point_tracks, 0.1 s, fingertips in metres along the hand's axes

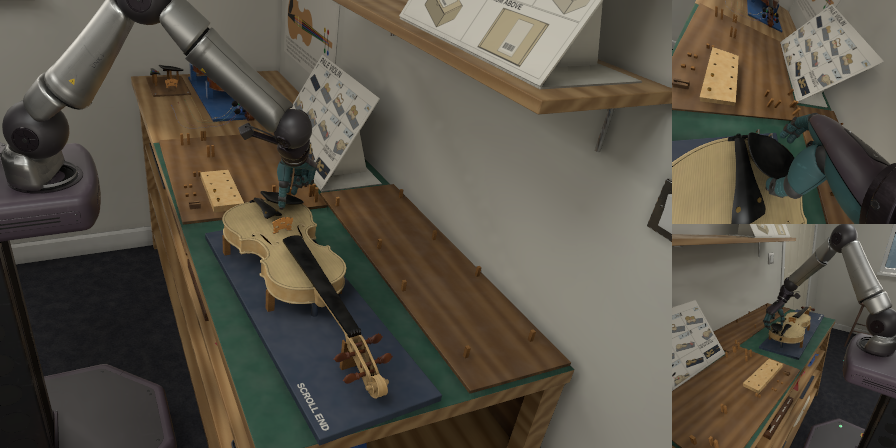R -114 -65 1347, -17 86 49, 18 -46 87, 65, tips 15 7 124, 24 87 125, 6 86 126, -10 40 66, -21 39 60. Base. Camera 775, 8 -85 -52
0: (292.5, 146.8, 1.289)
1: (280.9, 202.6, 1.310)
2: (290.2, 187.3, 1.384)
3 thumb: (0.015, 0.007, 0.124)
4 index: (0.024, 0.087, 0.125)
5 middle: (0.006, 0.086, 0.126)
6 ring: (-0.010, 0.040, 0.066)
7 little: (-0.021, 0.039, 0.060)
base: (0.000, 0.000, 0.000)

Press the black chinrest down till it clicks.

0: (293.4, 146.6, 1.290)
1: (281.9, 202.2, 1.312)
2: (291.0, 187.1, 1.385)
5 middle: (0.006, 0.087, 0.125)
